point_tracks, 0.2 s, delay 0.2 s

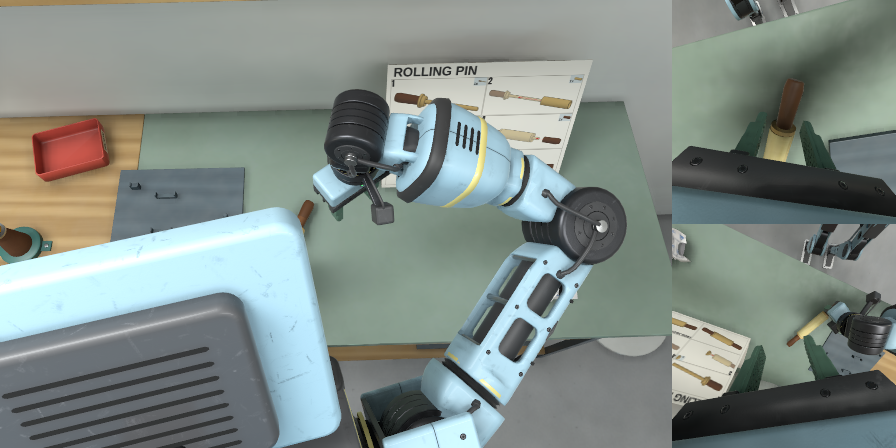R 27 -35 789, 1 37 93, -80 56 -22, 52. L -148 133 1072, 1 37 93, -92 -36 16, 46. Base. Camera 1097, 0 -37 -93
0: (354.2, 164.1, 0.678)
1: (370.3, 188.1, 0.797)
2: (333.6, 213.5, 0.782)
10: (256.3, 269.2, 0.961)
11: (251.5, 279.5, 1.077)
12: (279.1, 291.3, 1.067)
base: (0.000, 0.000, 0.000)

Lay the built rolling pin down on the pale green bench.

0: (354.2, 164.2, 0.678)
1: (370.3, 188.2, 0.797)
2: (333.6, 213.6, 0.782)
10: (250.5, 258.0, 0.898)
11: (246.0, 270.3, 1.014)
12: (275.3, 282.7, 1.004)
